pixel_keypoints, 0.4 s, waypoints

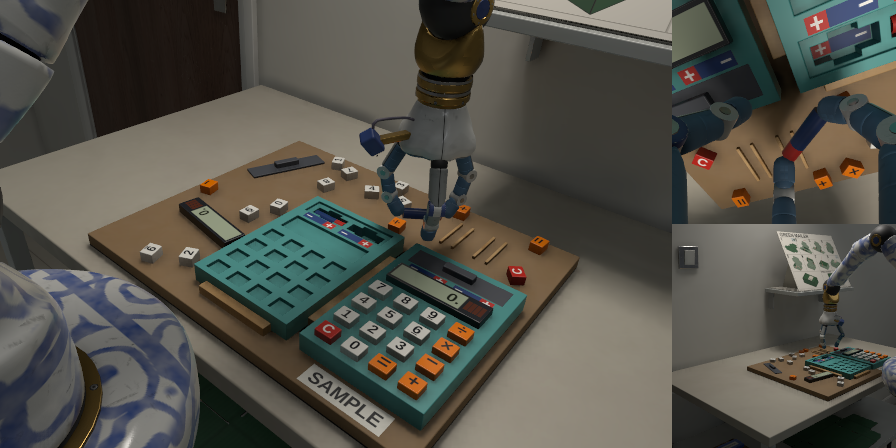R 111 -13 705, -4 84 54, 1 -54 84, 55, tips 0 -35 147, 31 18 147, -31 18 147. Base. Camera 1252, 5 -84 -55

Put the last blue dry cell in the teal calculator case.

R537351499515499514541470485t500500499i495499499m505499499 B500500500
